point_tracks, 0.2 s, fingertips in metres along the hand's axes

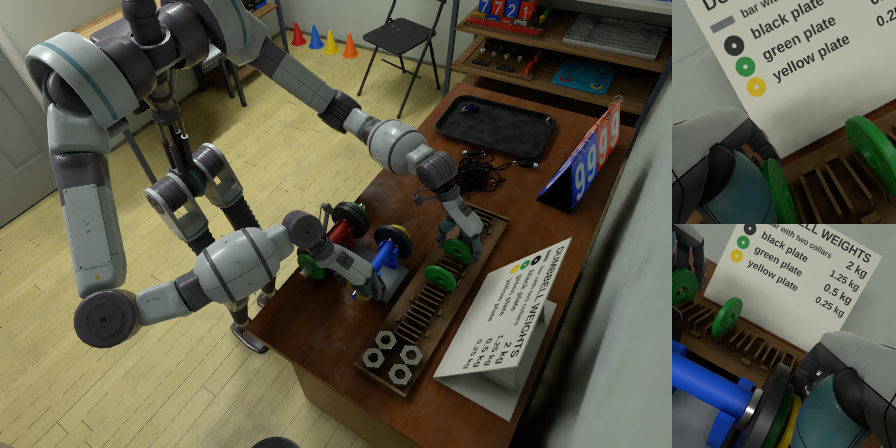R 62 166 1160, 16 57 80, 83 37 -42, 59, tips 21 4 153, 21 113 155, 8 54 93. L 352 77 1257, 0 74 68, -81 -39 43, 56, tips 21 -6 154, 22 -110 155, 9 -55 79. Base. Camera 1090, -9 -65 -75
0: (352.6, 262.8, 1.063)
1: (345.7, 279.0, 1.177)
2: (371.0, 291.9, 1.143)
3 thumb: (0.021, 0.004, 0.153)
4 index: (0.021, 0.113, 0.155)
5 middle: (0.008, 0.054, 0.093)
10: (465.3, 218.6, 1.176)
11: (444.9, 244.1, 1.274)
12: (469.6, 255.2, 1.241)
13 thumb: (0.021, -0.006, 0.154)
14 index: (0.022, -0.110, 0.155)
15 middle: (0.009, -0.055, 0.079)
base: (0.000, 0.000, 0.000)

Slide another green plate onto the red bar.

0: (352.3, 261.7, 1.058)
1: (345.4, 278.1, 1.172)
2: (370.8, 291.0, 1.138)
10: (465.6, 218.7, 1.176)
11: (447.6, 245.2, 1.270)
12: (467.4, 254.1, 1.244)
13 thumb: (0.024, -0.048, 0.148)
14 index: (0.026, -0.069, 0.150)
15 middle: (0.009, -0.056, 0.079)
